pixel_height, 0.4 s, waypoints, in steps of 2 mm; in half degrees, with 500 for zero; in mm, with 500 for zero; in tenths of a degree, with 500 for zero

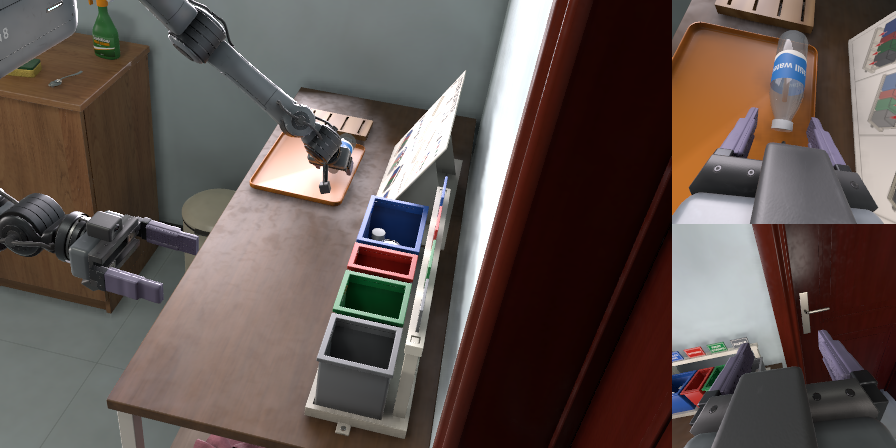R -162 628 733, 96 4 -28, -28 0 -96, 94. L 82 981 1582, 18 70 69, 97 0 -26, 71. Base. Camera 1797, 5 59 80, 100 -9 0

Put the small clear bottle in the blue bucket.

R171266584500500500500 L333167406499500500500 B500500500
